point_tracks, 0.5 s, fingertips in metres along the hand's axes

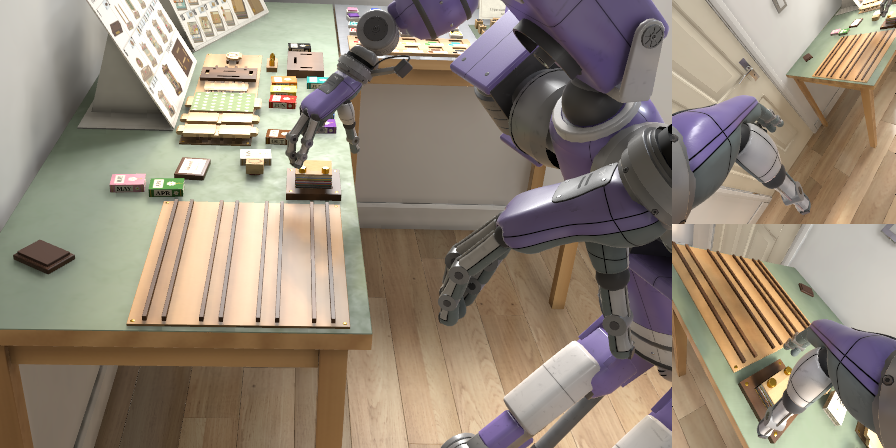R -18 -122 1441, -4 87 49, -85 23 -48, 96, tips 15 -13 123, 24 106 124, 6 105 126, -10 40 66. L 149 69 609, -4 86 50, 90 25 -36, 96, tips 15 12 123, 21 -106 124, 4 -106 125, -13 -107 122. Base. Camera 676, 4 -87 -49
0: (327.5, 86.5, 1.383)
1: (353.0, 146.4, 1.469)
2: (295.7, 159.0, 1.413)
3 thumb: (0.015, -0.013, 0.123)
4 index: (0.024, 0.106, 0.124)
5 middle: (0.006, 0.105, 0.126)
6 ring: (-0.010, 0.040, 0.066)
10: (568.7, 170.0, 0.549)
11: (619.8, 341.6, 0.588)
12: (463.0, 294.8, 0.630)
13 thumb: (0.015, 0.012, 0.123)
14 index: (0.021, -0.106, 0.124)
15 middle: (0.004, -0.106, 0.125)
16 ring: (-0.013, -0.107, 0.122)
base: (0.000, 0.000, 0.000)

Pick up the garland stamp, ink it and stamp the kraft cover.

0: (306.4, 81.3, 1.399)
1: (329.6, 143.4, 1.476)
2: (279.2, 150.5, 1.440)
3 thumb: (0.015, 0.003, 0.124)
4 index: (0.023, 0.090, 0.125)
5 middle: (0.006, 0.090, 0.125)
6 ring: (-0.010, 0.040, 0.065)
